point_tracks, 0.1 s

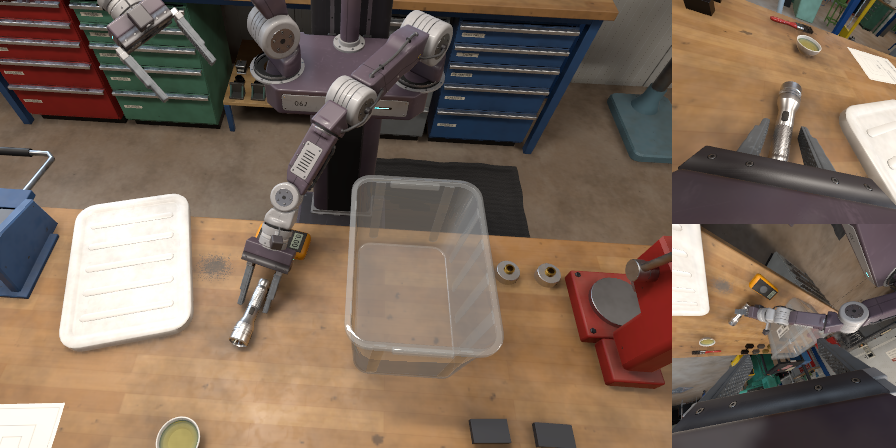R -294 -289 878, 62 73 28, 69 -68 25, 110. L -190 183 1043, -31 94 16, -95 -32 2, 50. Camera 993, 2 -57 -82
0: (139.7, 23.3, 0.845)
1: (159.3, 95.9, 0.862)
2: (210.4, 56.1, 0.895)
10: (268.3, 254.0, 1.024)
11: (239.4, 296.9, 1.043)
12: (267.8, 306.6, 1.042)

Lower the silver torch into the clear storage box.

0: (139.7, 23.4, 0.845)
1: (159.2, 95.9, 0.862)
2: (210.3, 56.2, 0.895)
10: (268.3, 254.1, 1.024)
11: (239.4, 297.1, 1.043)
12: (267.8, 306.7, 1.042)
